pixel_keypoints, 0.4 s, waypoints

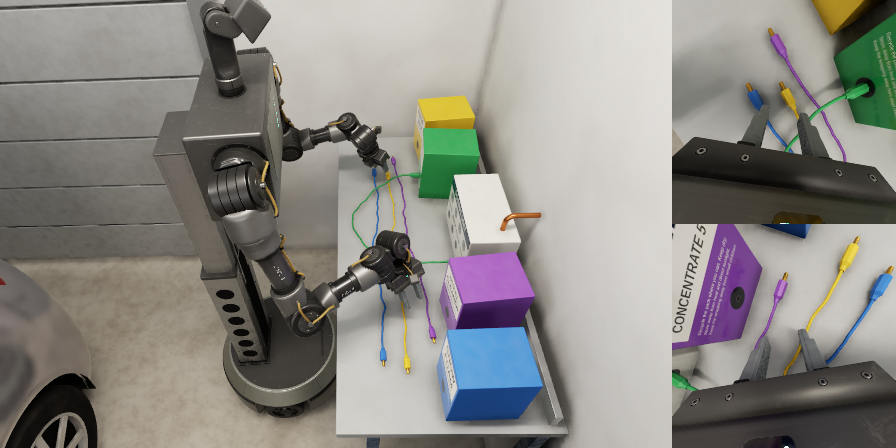R 229 226 1330, 35 81 47, -79 52 -32, 40. L 173 -222 1733, 37 37 85, 75 42 -51, 40. Base. Camera 1234, -4 -66 -75

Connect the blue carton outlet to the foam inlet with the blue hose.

R549601467564650457544655472 L535392502545413512531413502 B500500500
